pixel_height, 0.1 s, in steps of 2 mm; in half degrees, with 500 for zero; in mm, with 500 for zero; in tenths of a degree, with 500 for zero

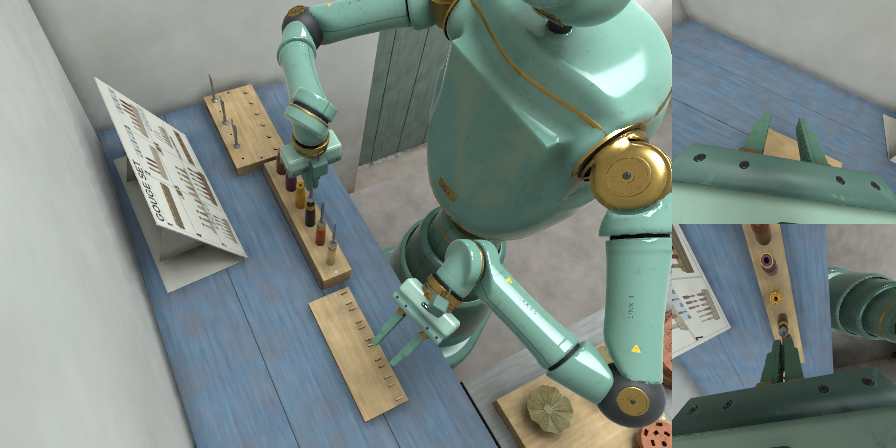R 0 848 622, 2 100 2, 90 -3 44, 4. L 142 849 272, -61 60 -52, -65 -1 76, 36. Base. Camera 1814, 5 85 52, 100 -6 0

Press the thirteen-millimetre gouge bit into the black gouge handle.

R310186475500500500496 L387348482 B500500500
